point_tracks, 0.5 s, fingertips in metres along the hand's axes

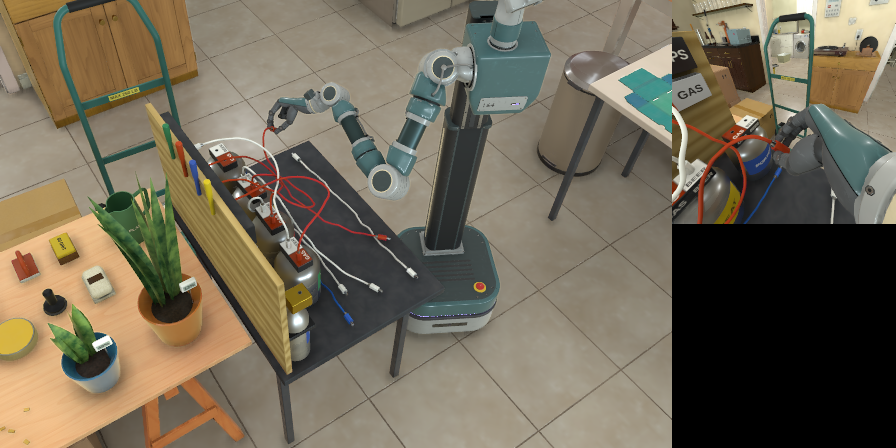R -192 -300 2023, -57 76 31, -69 -65 33, 11, tips 14 32 124, 23 58 125, 6 59 125, -10 43 56, -22 42 51. Base. Camera 2334, 1 -64 -77
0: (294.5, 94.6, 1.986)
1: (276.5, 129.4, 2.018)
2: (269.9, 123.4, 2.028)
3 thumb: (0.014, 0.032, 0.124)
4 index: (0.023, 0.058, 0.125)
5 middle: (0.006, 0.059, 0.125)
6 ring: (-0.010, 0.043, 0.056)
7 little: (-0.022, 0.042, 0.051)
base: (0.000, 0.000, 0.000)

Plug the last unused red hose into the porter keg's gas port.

0: (297.0, 106.1, 2.010)
1: (268.5, 132.8, 2.012)
2: (265.4, 128.6, 2.021)
3 thumb: (0.017, 0.053, 0.116)
4 index: (0.021, 0.047, 0.121)
5 middle: (0.006, 0.050, 0.121)
6 ring: (-0.010, 0.042, 0.056)
7 little: (-0.021, 0.042, 0.051)
